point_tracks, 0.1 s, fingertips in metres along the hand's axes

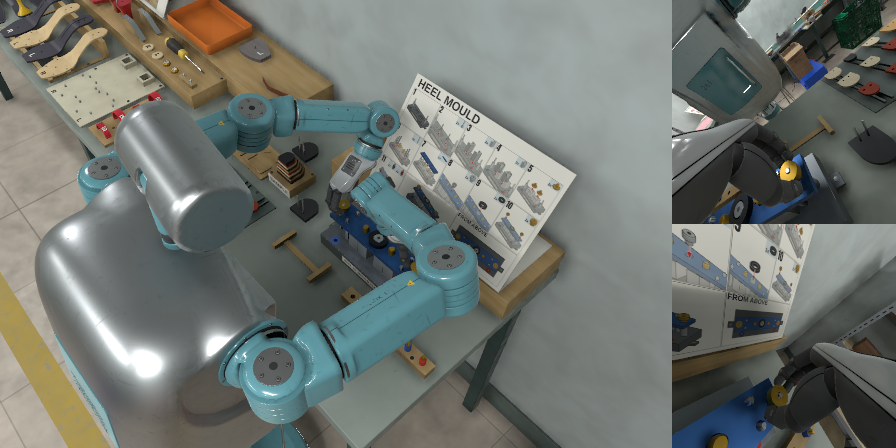R 173 91 1285, 0 63 78, 90 33 -27, 28, tips 15 24 124, 24 67 125, 7 67 126. L 19 -48 1398, 1 62 78, 65 -60 47, 28, tips 15 -26 125, 24 -69 125, 6 -68 126. Base. Camera 1176, -1 -63 -78
0: (422.7, 230.7, 1.192)
1: (406.0, 261.9, 1.292)
2: (427.1, 269.7, 1.279)
3 thumb: (0.015, 0.024, 0.124)
4 index: (0.024, 0.067, 0.125)
5 middle: (0.007, 0.067, 0.126)
10: (343.5, 166.1, 1.304)
11: (349.9, 196.2, 1.409)
12: (336.7, 208.3, 1.386)
13 thumb: (0.015, -0.026, 0.125)
14 index: (0.024, -0.069, 0.125)
15 middle: (0.006, -0.068, 0.126)
base: (0.000, 0.000, 0.000)

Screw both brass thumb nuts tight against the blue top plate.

0: (422.6, 230.4, 1.191)
1: (404.7, 266.2, 1.283)
2: (428.4, 264.8, 1.286)
3 thumb: (0.015, 0.023, 0.124)
4 index: (0.024, 0.069, 0.125)
5 middle: (0.007, 0.070, 0.126)
10: (343.2, 166.1, 1.304)
11: (344.7, 194.4, 1.413)
12: (341.0, 210.1, 1.383)
13 thumb: (0.015, -0.025, 0.125)
14 index: (0.024, -0.068, 0.125)
15 middle: (0.006, -0.069, 0.126)
